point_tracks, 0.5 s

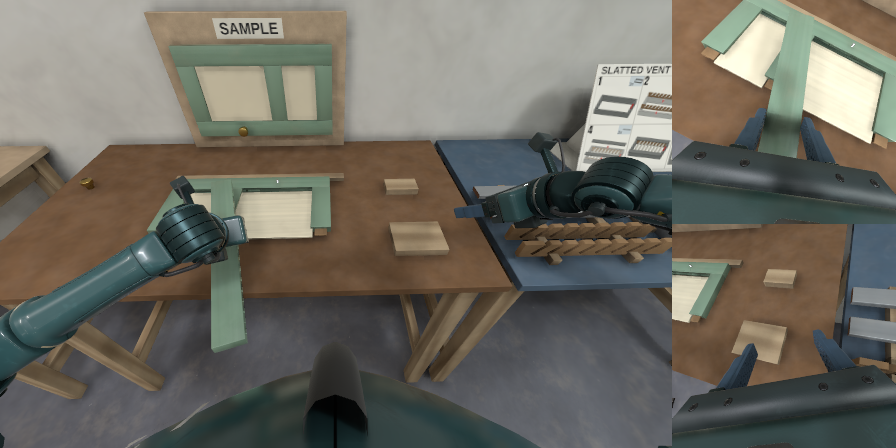R 282 -35 543, -31 5 95, 90 -30 31, 79. L -230 28 554, -22 8 97, 95 -21 23, 50. Base. Head 0 45. Camera 488, 0 -71 -70
0: (538.5, 196.9, 0.429)
1: (458.1, 212.2, 0.528)
2: (495.1, 198.5, 0.558)
10: (207.1, 234.8, 0.437)
11: (239.0, 233.2, 0.562)
12: (203.1, 240.8, 0.546)
base: (0.000, 0.000, 0.000)
head: (-0.002, 0.781)

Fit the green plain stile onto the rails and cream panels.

0: (538.6, 197.0, 0.429)
1: (458.2, 212.3, 0.528)
2: (495.2, 198.6, 0.558)
10: (225.3, 226.9, 0.449)
11: (234.5, 228.9, 0.569)
12: (206.6, 242.1, 0.542)
